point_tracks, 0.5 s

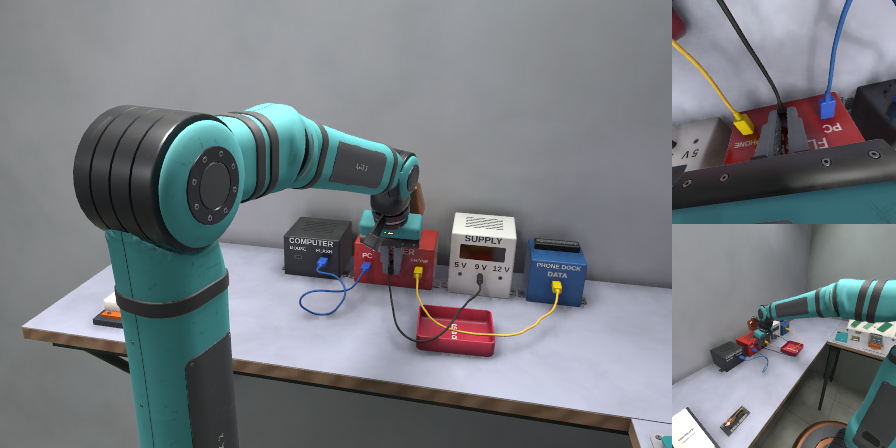R 110 83 1157, 7 77 63, -97 -9 22, 10. Camera 543, 0 -93 -36
0: (389.8, 217.9, 1.082)
1: (398.3, 266.2, 1.154)
2: (383.1, 264.6, 1.161)

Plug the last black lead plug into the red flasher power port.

0: (389.2, 218.8, 1.081)
1: (404.7, 267.1, 1.151)
2: (376.4, 264.3, 1.164)
